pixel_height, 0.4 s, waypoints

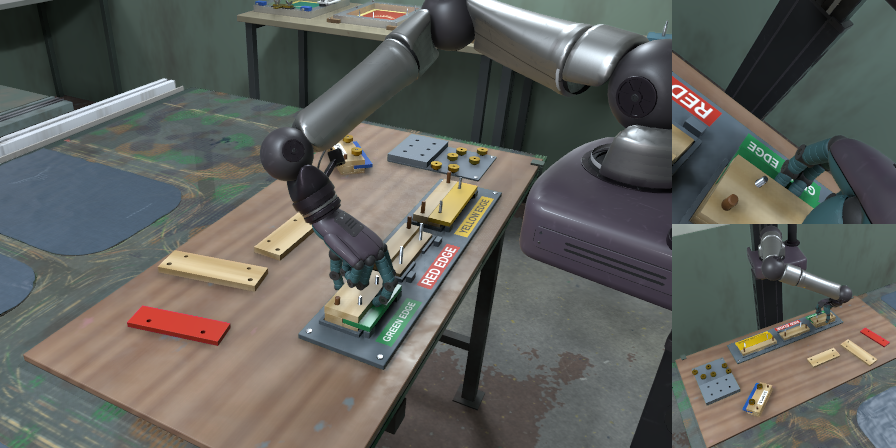R 44 556 771, 1 100 0, 89 -1 -46, 53, tips 15 12 124, 24 80 125, 6 80 125, -10 43 56, -22 42 51. Base. Camera 602, 1 50 87, 100 -1 0

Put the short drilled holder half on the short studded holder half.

R354275071500501500517t500491500i500509500m501509500r500498505l500498504
